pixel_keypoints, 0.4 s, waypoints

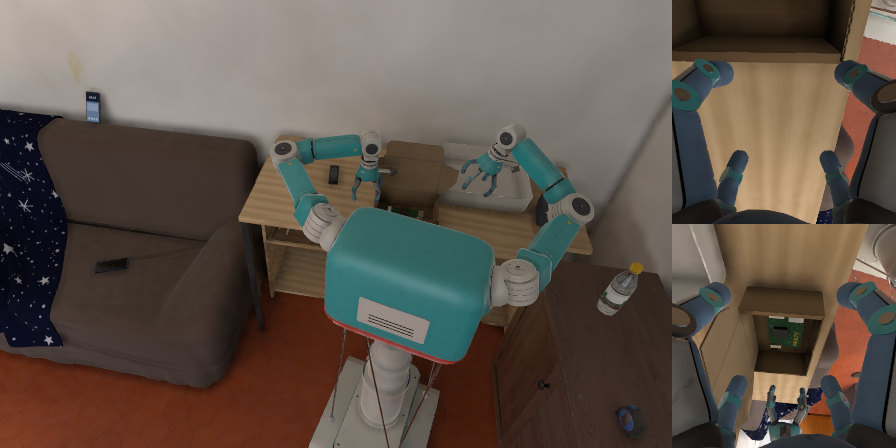R 480 -144 1520, -30 60 74, -77 30 -56, 100, tips 0 -57 123, 57 0 123, 0 56 123, -56 0 123. L 113 -118 1619, -2 72 70, 58 58 -58, 97, tips 0 55 123, 55 0 123, 0 -55 123, -55 0 123. Base. Camera 1155, 2 -72 -69

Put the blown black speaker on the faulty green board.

R656400500648429502625444498t500500500i500500500m500500500r500500500 L511400515522446525496434502t500500500i500500500m500500500r500500500 B500500500
